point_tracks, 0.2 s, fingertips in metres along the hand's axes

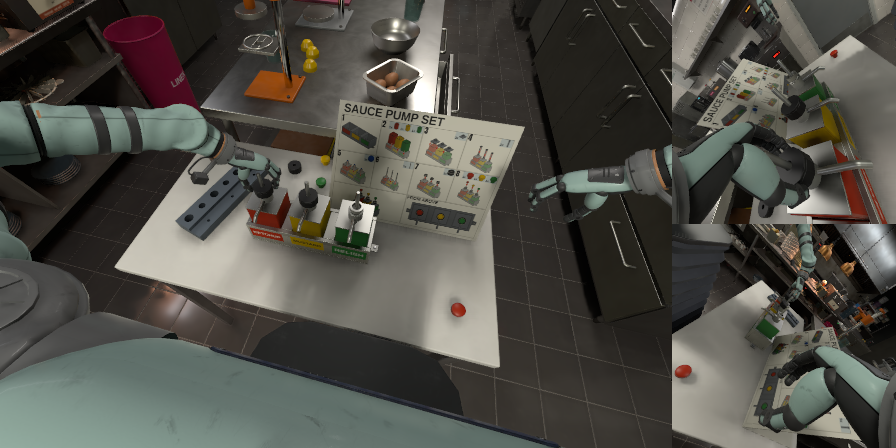R 396 -23 502, 0 53 85, -88 -40 26, 44, tips 12 11 105, 18 67 106, 3 67 106. L -177 -92 660, 1 53 85, -96 23 -14, 43, tips 13 -11 105, 20 -69 106, 5 -66 105. Base. Head 14 57. Camera 703, 0 -53 -85
0: (605.6, 163.2, 0.401)
1: (570.3, 217.2, 0.494)
2: (532.6, 203.5, 0.511)
3 thumb: (0.012, 0.011, 0.105)
4 index: (0.018, 0.067, 0.106)
5 middle: (0.003, 0.067, 0.106)
10: (247.6, 146.2, 0.558)
11: (248.1, 187.5, 0.655)
12: (274.5, 181.8, 0.664)
13 thumb: (0.013, -0.011, 0.105)
14 index: (0.020, -0.069, 0.106)
15 middle: (0.005, -0.066, 0.105)
base: (0.000, 0.000, 0.000)
head: (0.239, 0.994)

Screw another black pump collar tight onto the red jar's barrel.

0: (605.5, 163.2, 0.401)
1: (570.4, 217.2, 0.494)
2: (532.5, 203.5, 0.511)
10: (247.9, 146.3, 0.558)
11: (248.4, 186.1, 0.658)
12: (274.6, 183.4, 0.662)
13 thumb: (0.013, -0.014, 0.104)
14 index: (0.020, -0.068, 0.106)
15 middle: (0.005, -0.064, 0.105)
head: (0.237, 0.994)
